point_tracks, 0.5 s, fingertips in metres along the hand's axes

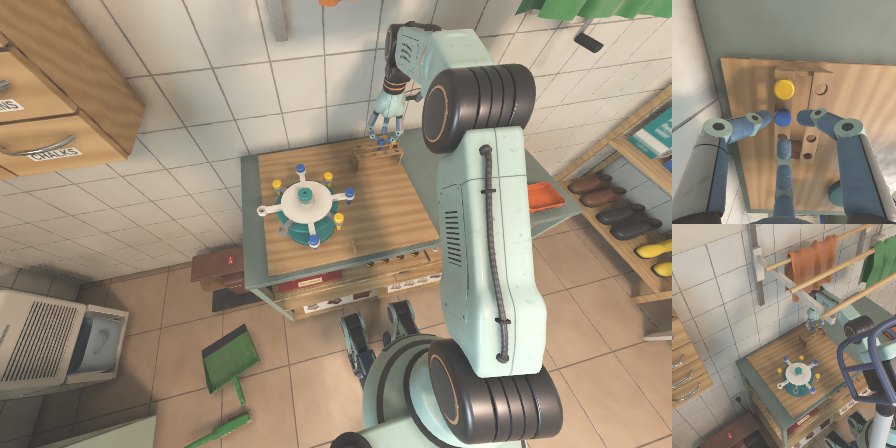R 155 -293 738, 0 49 87, -25 84 -48, 35, tips 0 -26 147, 22 13 146, -22 13 146. Base. Camera 596, 0 -50 -87
0: (390.1, 98.5, 0.634)
1: (383.4, 128.8, 0.751)
2: (380.9, 139.6, 0.725)
3 thumb: (0.000, -0.026, 0.147)
4 index: (0.022, 0.013, 0.146)
5 middle: (-0.022, 0.013, 0.146)
base: (0.000, 0.000, 0.000)

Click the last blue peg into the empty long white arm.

0: (389.2, 103.0, 0.646)
1: (382.7, 132.1, 0.764)
2: (380.2, 142.8, 0.738)
4 index: (0.023, 0.012, 0.146)
